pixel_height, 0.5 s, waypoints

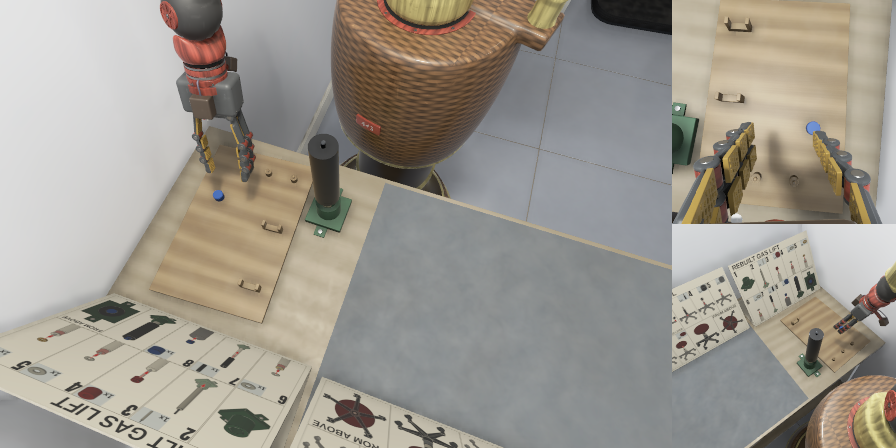R -218 632 404, -4 94 -34, -99 2 16, 63. Camera 752, -1 92 40, 100 1 0

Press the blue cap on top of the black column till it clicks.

R210181068509509501500
